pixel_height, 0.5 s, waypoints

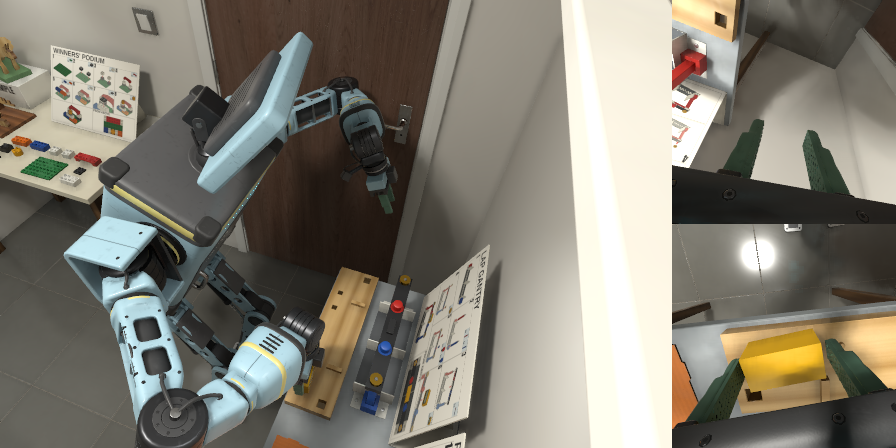R -39 976 430, 0 100 0, 22 0 98, 84. L 182 817 857, 39 91 -12, 21 4 98, 42. Base. Camera 1030, 3 73 69, 100 -4 0

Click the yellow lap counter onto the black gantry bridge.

R304368068500502500478 L388202213 B500500500
